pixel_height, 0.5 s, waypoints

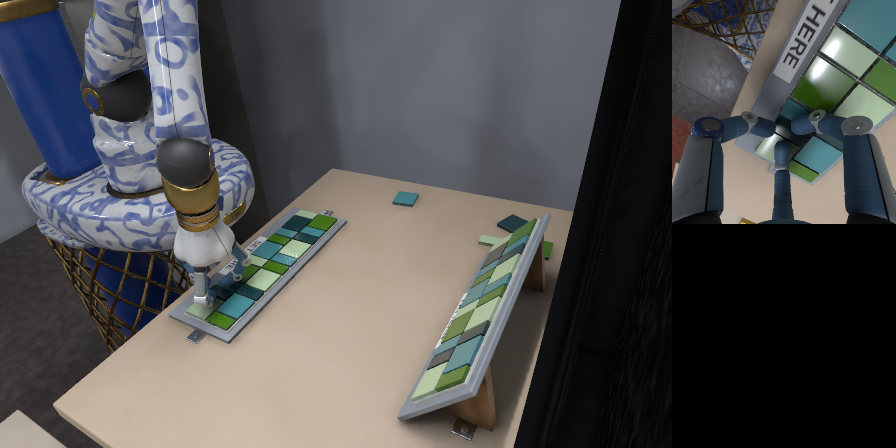R -262 503 594, -12 99 9, 84 15 -52, 22, tips 0 -19 131, 17 7 133, -17 7 132. Base. Camera 523, -6 55 83, 99 12 0

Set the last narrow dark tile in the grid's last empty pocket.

R214289020500500500510t500495501i504504500m496504500 B500500500
